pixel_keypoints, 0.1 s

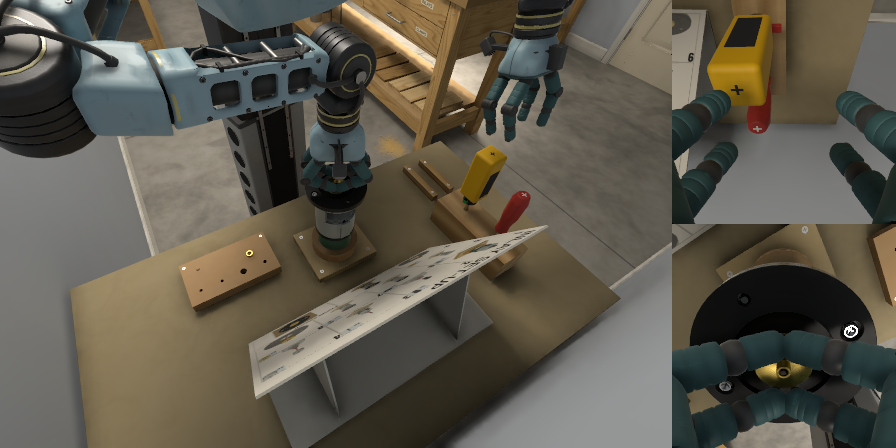R 0 -66 582, -2 60 80, -100 2 -4, 0, tips 19 -6 109, 19 6 109, -19 7 109, -19 -6 109. L 309 -173 572, 13 78 61, 86 -39 32, 61, tips 18 38 131, 19 -39 131, -19 -38 131, -19 39 131. Base. Camera 1442, 2 -60 -80

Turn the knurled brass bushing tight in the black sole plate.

R500362510504445510493447507t500502499i500496498m500498499r500502498 L694232500694339499663358501t500500500i500500500m500500500r500500500 B500500500
